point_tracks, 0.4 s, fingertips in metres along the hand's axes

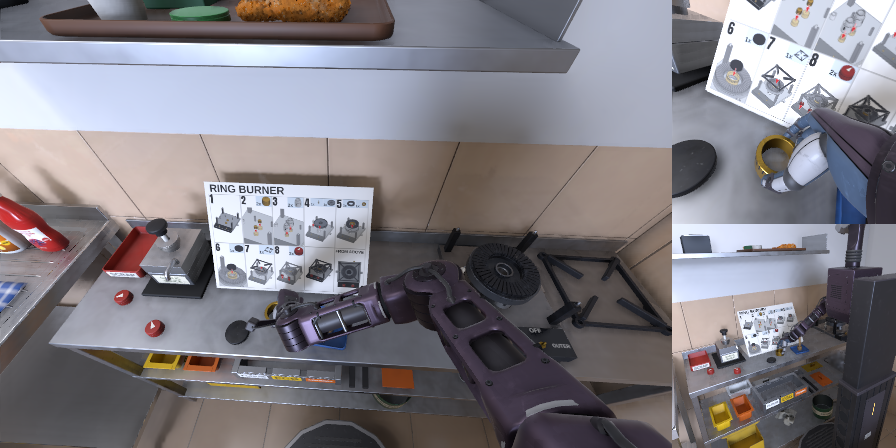R -152 226 676, -41 60 69, 6 -74 67, 35, tips 13 7 105, 13 71 105, 5 37 59, -8 34 53, -17 33 48. Base. Camera 676, 0 -67 -74
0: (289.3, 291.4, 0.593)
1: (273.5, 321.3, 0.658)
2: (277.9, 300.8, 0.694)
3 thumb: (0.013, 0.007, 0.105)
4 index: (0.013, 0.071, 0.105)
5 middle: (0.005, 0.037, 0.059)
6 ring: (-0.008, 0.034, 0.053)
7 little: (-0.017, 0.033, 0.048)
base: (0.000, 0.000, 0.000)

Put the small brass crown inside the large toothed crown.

0: (289.1, 286.4, 0.577)
1: (273.6, 314.4, 0.647)
2: (276.9, 299.5, 0.674)
3 thumb: (0.014, 0.028, 0.102)
4 index: (0.015, 0.050, 0.102)
5 middle: (0.005, 0.037, 0.054)
6 ring: (-0.008, 0.034, 0.049)
7 little: (-0.018, 0.033, 0.044)
